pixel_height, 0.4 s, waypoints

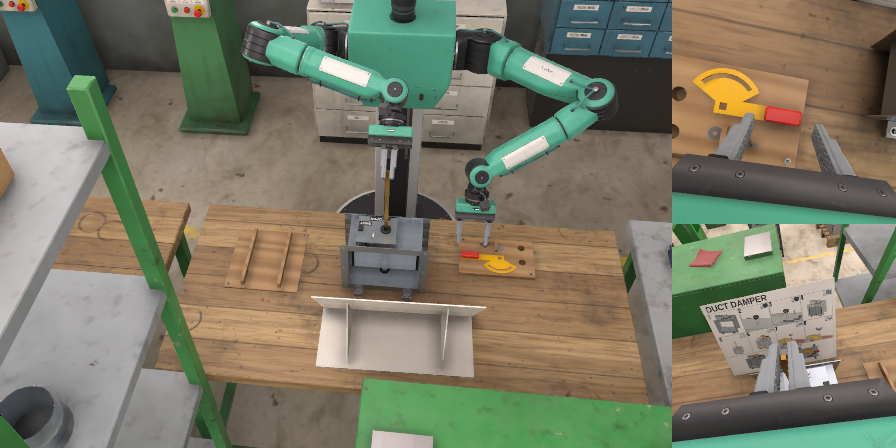R 88 1162 1204, -11 58 -81, -99 0 14, 9. L 348 1504 1271, -5 91 -42, -99 0 12, 68. Base. Camera 1579, -3 75 67, 100 4 0

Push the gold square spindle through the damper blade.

R384208287500500500491 L471238074 B500500500
